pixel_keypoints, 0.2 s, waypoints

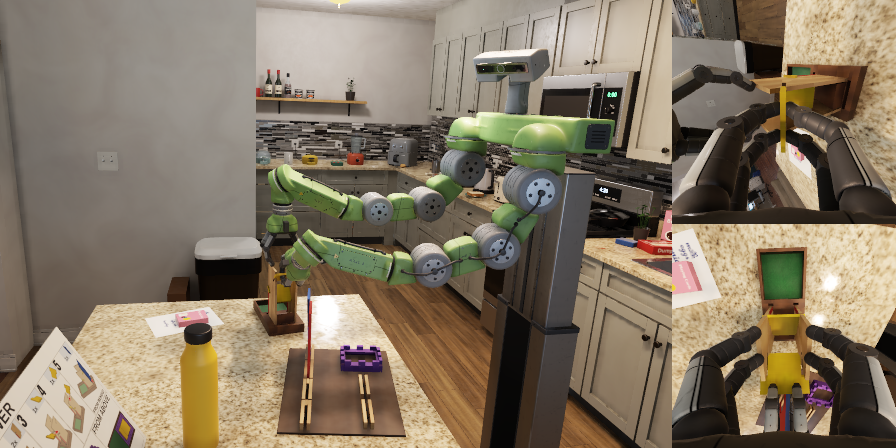R -171 110 1573, -5 96 27, 93 -5 36, 49, tips 18 -33 147, 18 32 146, -18 33 147, -18 -33 147. L -140 149 1496, -31 35 88, 14 94 -32, 0, tips 19 6 146, 18 -9 146, -18 -8 146, -18 7 145. Base. Camera 1620, 4 -97 -24

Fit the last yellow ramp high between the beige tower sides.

R446498500433554500457552502t500500500i500500500m500502501r500501500 L462556501452578501452568501t500467477i500547461m500544465r500457464 B500500500
